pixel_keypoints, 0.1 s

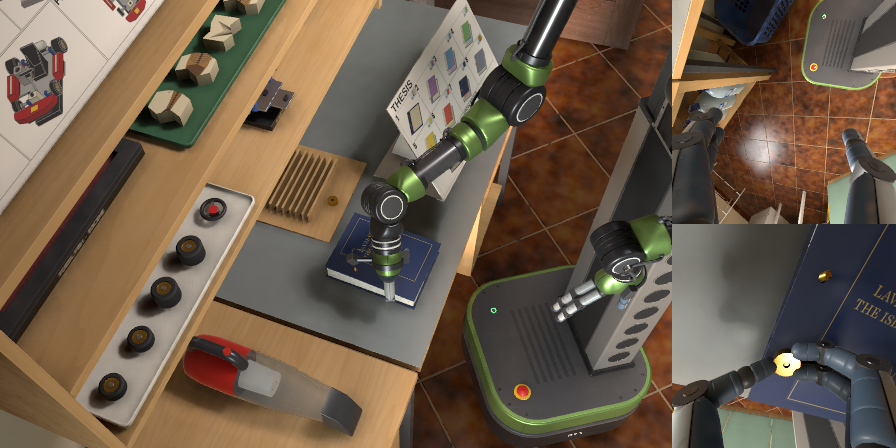R 117 130 1625, 8 50 86, -3 -86 51, 13, tips 0 -15 127, 12 16 130, -12 15 130. L 515 168 1480, -20 59 79, 95 -7 29, 126, tips 0 75 145, 12 -74 147, -12 -74 147. Base. Camera 1485, -8 -54 -84

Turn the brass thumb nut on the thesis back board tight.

R550547501549591503553580497t500517489i500486493m500486492 L782575500783617500722628500 B500500500
